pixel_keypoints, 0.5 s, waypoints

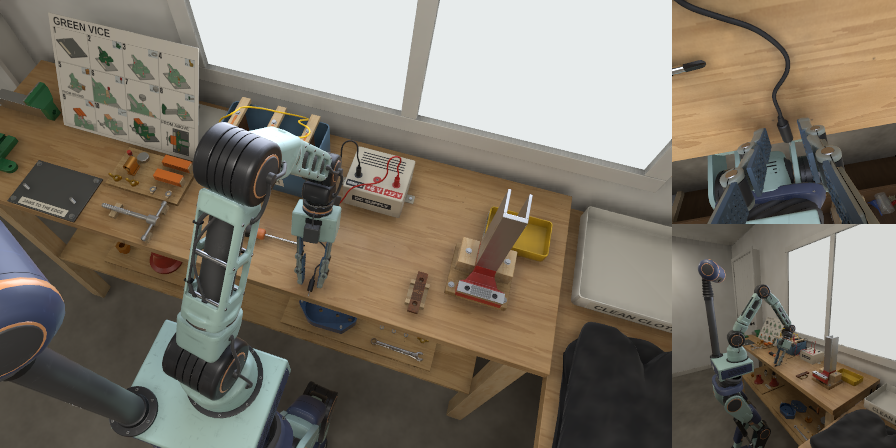R -57 120 1151, -10 83 55, 98 19 -11, 34. Base. Camera 1091, -1 -49 -87

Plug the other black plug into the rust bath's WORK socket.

R479514505 B499500501
